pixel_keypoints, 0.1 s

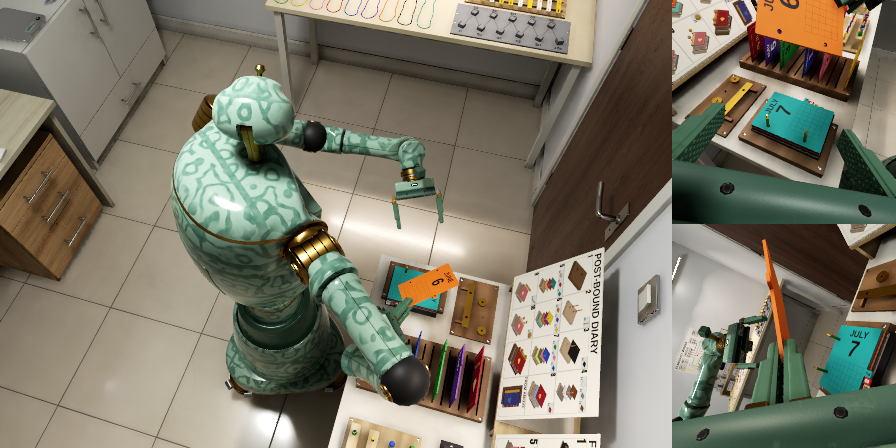R 187 206 1380, 62 -59 52, 43 81 40, 3. L 242 -6 1538, 14 99 -7, -98 15 14, 110. Base. Camera 1521, -2 -51 -86

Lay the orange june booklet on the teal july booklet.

R536640533566595525567601524 B500500500
